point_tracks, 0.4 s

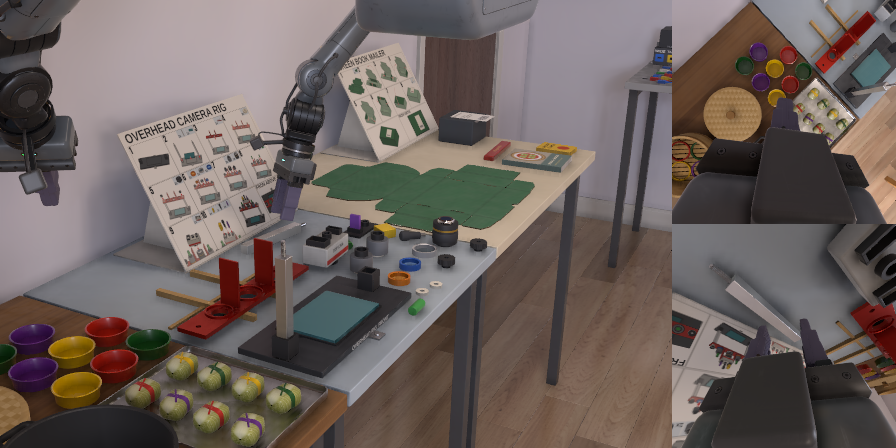R -113 -27 1834, -24 95 19, 40 28 -87, 44. L -373 -41 1128, -6 57 82, 99 -4 10, 0. Base. Camera 1480, 0 -93 -35
0: (294.7, 155.3, 1.810)
1: (276.7, 206.2, 1.862)
2: (287.2, 214.2, 1.806)
10: (28.1, 130.4, 1.030)
11: (56.8, 190.9, 1.129)
12: (41.0, 191.4, 1.127)
base: (0.000, 0.000, 0.000)

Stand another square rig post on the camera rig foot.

0: (296.9, 166.1, 1.871)
1: (263.4, 212.7, 1.874)
2: (283.8, 219.3, 1.832)
10: (27.9, 130.2, 1.030)
11: (56.7, 190.7, 1.129)
12: (40.7, 191.2, 1.127)
